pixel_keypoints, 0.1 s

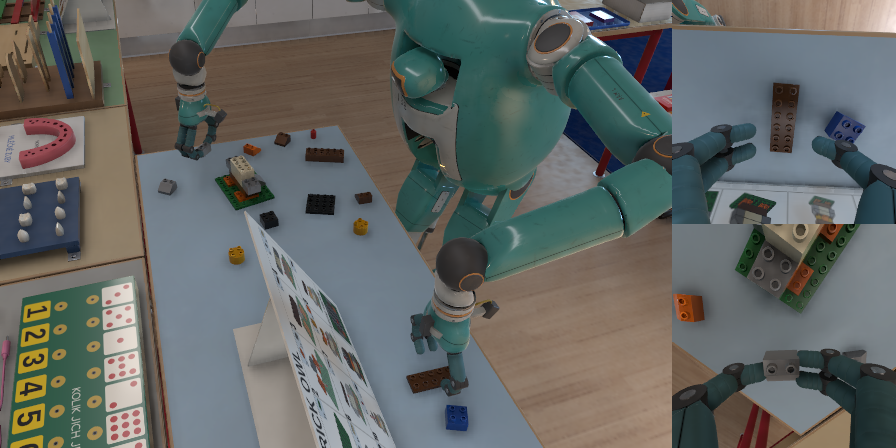R -318 -170 1336, -2 76 65, -41 59 -70, 26, tips 0 -24 129, 12 19 130, -12 19 130. L 160 230 910, -4 75 66, 30 64 -71, 56, tips 0 37 135, 12 -36 136, -12 -36 136. Base. Camera 804, 3 -76 -65

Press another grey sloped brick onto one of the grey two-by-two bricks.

R376317479387382475377389486t500517492i500486493m500485494 L610643502609746500587686504t500500500i500499500m500500499 B500500500
